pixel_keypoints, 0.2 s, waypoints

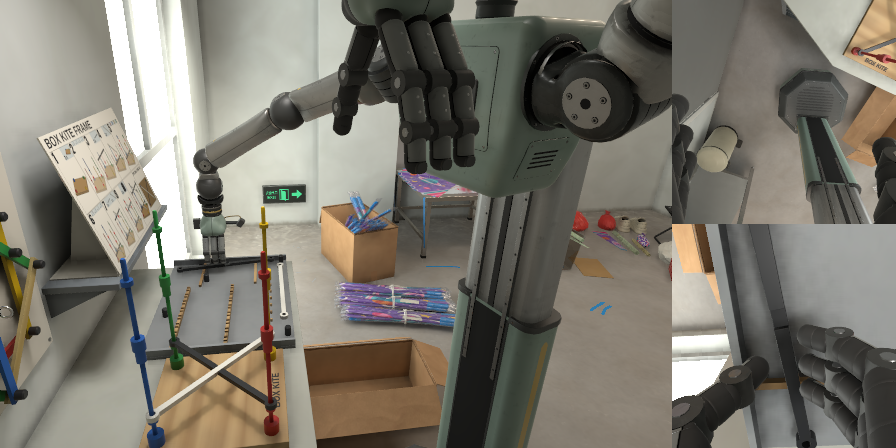R -379 104 1363, -2 92 38, 18 38 -91, 21, tips 0 -20 145, 23 18 146, 0 18 146, -23 18 147. L 42 -80 375, -2 93 38, -47 -34 81, 126, tips 0 76 145, 23 -74 147, 0 -74 147, -23 -74 147. Base. Camera 670, 2 -93 -38

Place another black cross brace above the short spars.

R376504502379552499379559506t500500500r500500500 L556134500507343500603386501 B500500500
